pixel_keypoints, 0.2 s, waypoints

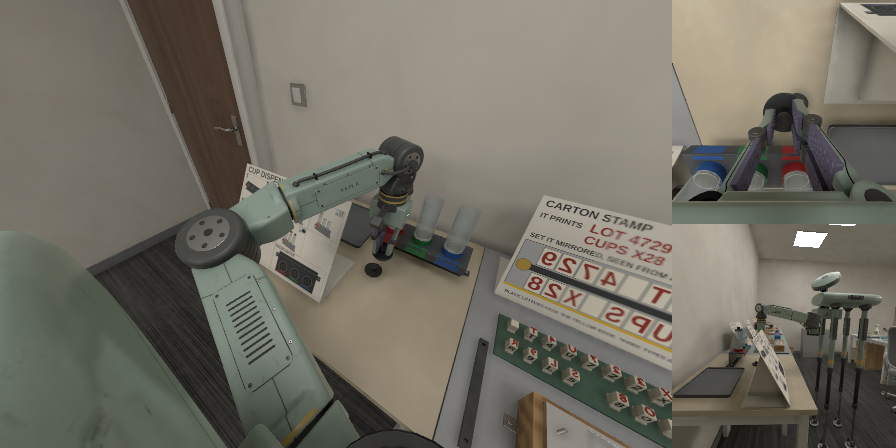R 128 60 600, 0 79 61, -81 -36 46, 20. Base. Head 36 38. Camera 572, 0 -79 -62

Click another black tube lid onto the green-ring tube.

R566448473563510480553505474 B500500500
